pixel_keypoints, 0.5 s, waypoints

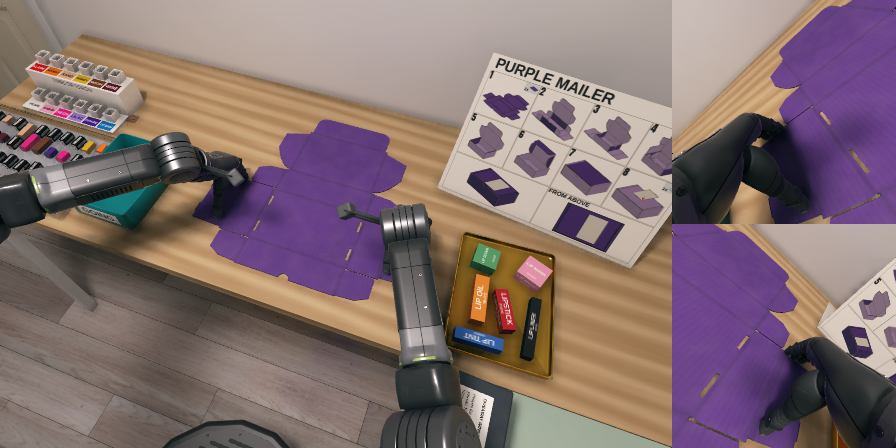R 120 43 866, -4 61 79, 34 -74 58, 96, tips 15 -12 123, 21 106 124, 4 108 125, -13 107 122, -28 104 102. L -233 -67 933, -4 61 79, -34 74 -58, 96, tips 15 12 123, 21 -106 124, 4 -107 125, -13 -107 122, -28 -104 102. Base. Camera 754, 2 -56 -83

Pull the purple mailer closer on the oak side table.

R551514457533604459550534463t500500500i500499500m500497501r500500500 L362429459359518461388459465i500500500m500502500 B500500500
